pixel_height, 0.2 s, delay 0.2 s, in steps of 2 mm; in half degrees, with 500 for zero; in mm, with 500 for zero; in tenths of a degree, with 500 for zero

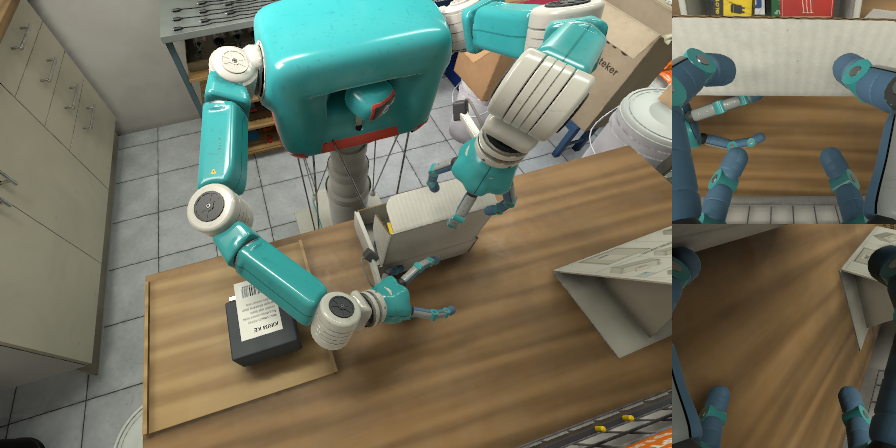R 150 618 231, 79 45 41, 57 -31 -76, 118, tips 0 -65 123, 66 0 123, 0 66 123, -65 0 124. L 187 426 309, -2 99 14, 46 -12 88, 76, tips 0 45 123, 44 0 123, 0 -44 123, -44 0 123. Base. Camera 1488, -3 85 53, 100 4 0

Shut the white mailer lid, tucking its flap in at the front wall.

R422287435500500500499t500500500i500500500m500500499r500500500 L457201523t500500500i500500500m500500500r500500500 B500500500
